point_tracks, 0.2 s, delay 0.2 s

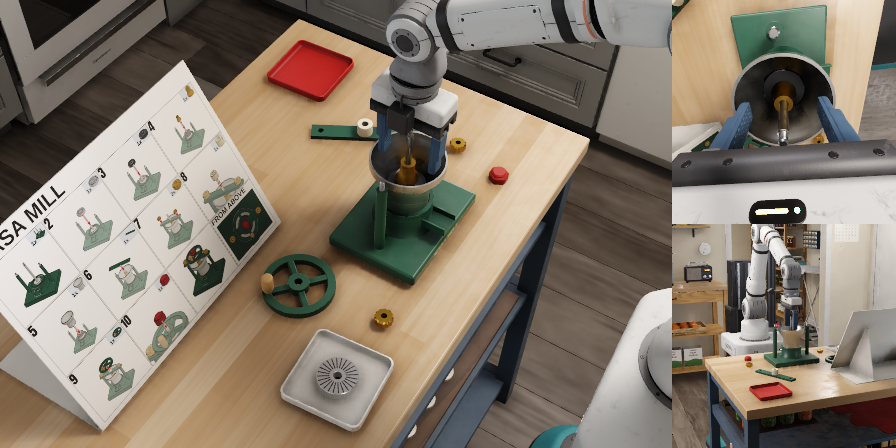R 105 -102 1329, 0 64 77, 83 42 -35, 72. Base. Camera 1116, 0 -64 -77
0: (413.8, 88.5, 1.237)
1: (381.1, 139.0, 1.345)
2: (436.4, 164.4, 1.313)
base: (0.000, 0.000, 0.000)

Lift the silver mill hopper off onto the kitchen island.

0: (413.7, 92.7, 1.243)
1: (372.3, 138.5, 1.357)
2: (445.3, 172.3, 1.314)
